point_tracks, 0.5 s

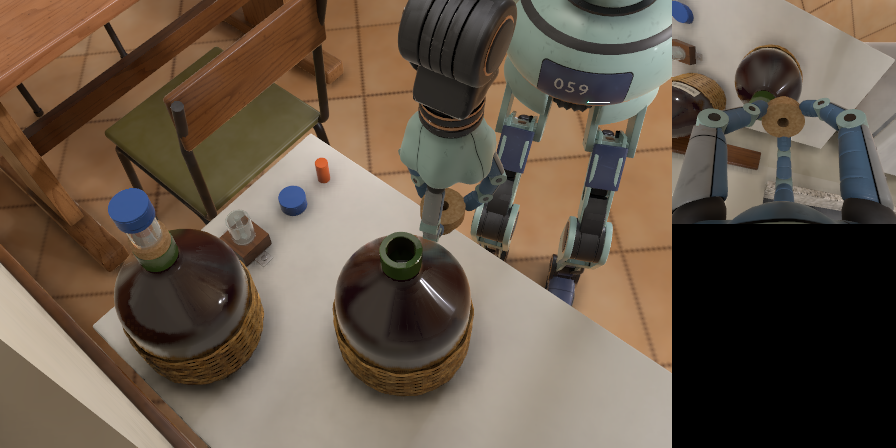R 120 -21 760, 9 54 84, 62 63 -47, 41, tips 0 -29 146, 25 14 146, -25 15 146. Base. Camera 980, -9 -54 -84
0: (448.1, 134.7, 0.659)
1: (424.0, 187.5, 0.774)
2: (462.3, 221.3, 0.745)
3: (0.000, -0.029, 0.146)
4: (0.025, 0.014, 0.146)
5: (-0.025, 0.015, 0.146)
base: (0.000, 0.000, 0.000)

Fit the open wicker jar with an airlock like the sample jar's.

0: (399.2, 154.3, 0.664)
1: (386.4, 207.1, 0.776)
2: (413.4, 233.5, 0.755)
3: (0.000, -0.013, 0.140)
4: (0.005, 0.003, 0.137)
5: (-0.005, 0.002, 0.136)
